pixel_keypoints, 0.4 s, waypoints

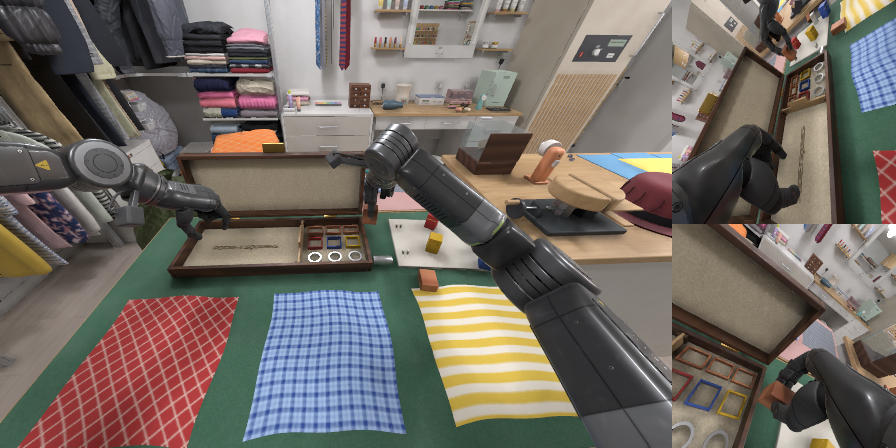R 91 -40 589, -1 77 64, 13 -63 76, 19, tips 15 29 124, 24 63 126, 7 63 126, -10 43 56, -22 41 51. L -286 14 513, -11 66 74, -79 39 -47, 26, tips 15 -19 124, 15 -75 125, 6 -43 74, -10 -40 66, -21 -39 59. Base. Head -3 30. Camera 1270, 1 -77 -64

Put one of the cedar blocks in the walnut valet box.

R477410565479474568479467547t501513496i499493498m499493498r500500500l500500500 L357447500366513503384503497t500500500i500500500m500500500r500499500l500500500 B500500500
